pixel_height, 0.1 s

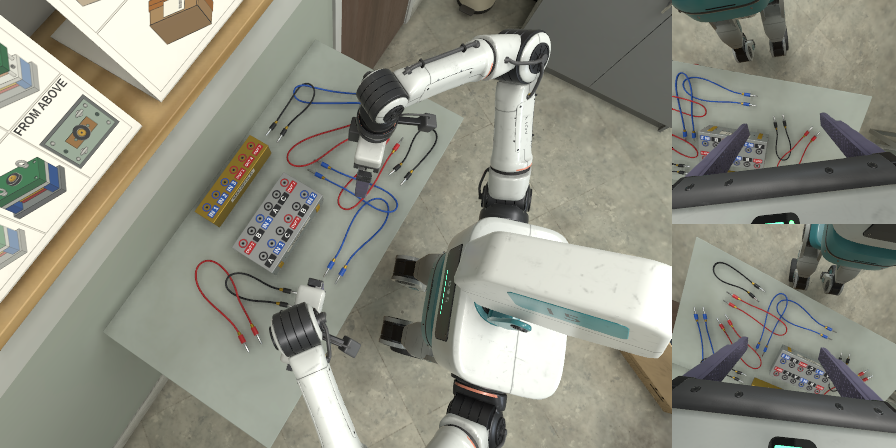R 67 739 306, 0 100 0, -23 0 -97, 128. L -58 787 -30, 0 100 0, -23 0 -97, 128. Base. Camera 1085, 0 97 22, 100 0 0

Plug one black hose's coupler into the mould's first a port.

L308319298500496502500 B500500500
